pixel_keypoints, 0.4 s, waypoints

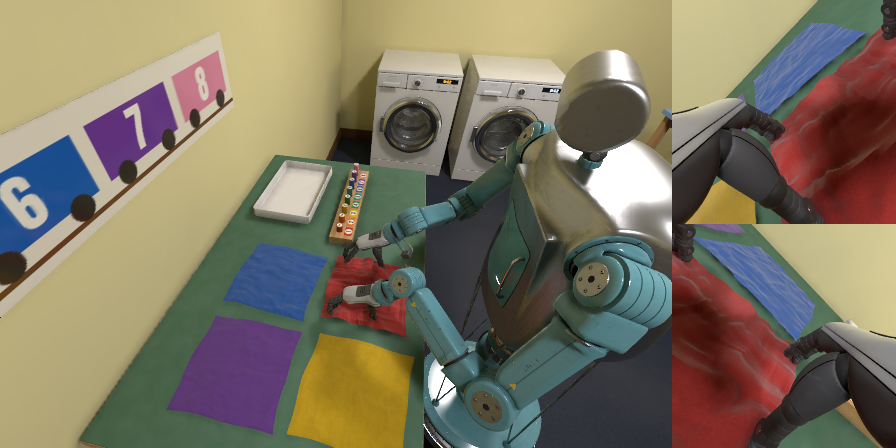R 90 124 1074, -11 74 67, -97 -22 8, 96, tips 15 -15 121, 21 104 125, 5 107 126. L 46 246 932, -11 73 67, 97 22 -7, 96, tips 15 14 122, 21 -104 125, 4 -106 125. Base. Camera 818, 1 -75 -66

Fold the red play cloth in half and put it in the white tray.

R528515503539561503505549503t500504500i500501500m500500500 L518591502532637502491622502t500497501i500498499m500500499 B500500500
